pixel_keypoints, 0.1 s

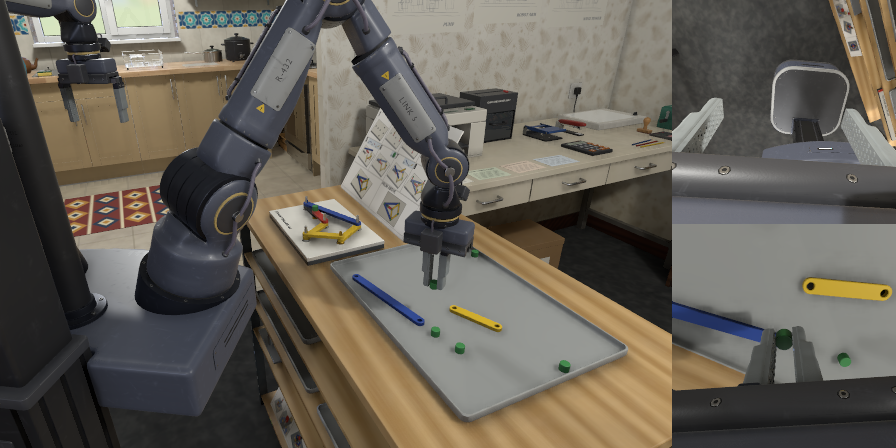R 180 102 842, 2 90 43, 85 21 -48, 15. L -529 -240 1028, 2 91 42, 99 4 -14, 110. Base. Camera 536, -2 -91 -42

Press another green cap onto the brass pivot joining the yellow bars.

R583469541574554534584558542 L250254500290339500237338500 B500500500
